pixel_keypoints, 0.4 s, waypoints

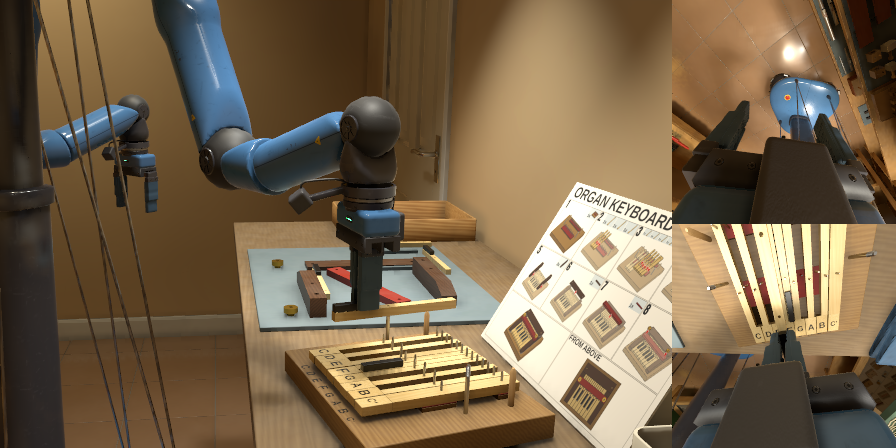R 38 97 970, -2 98 21, 37 20 -91, 10. L -479 -47 1784, -2 98 21, 82 14 -56, 94. Base. Camera 1300, 2 -98 -21

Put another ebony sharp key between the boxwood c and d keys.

R531476498524608494531615503 L299395499317474499286465499 B555522499
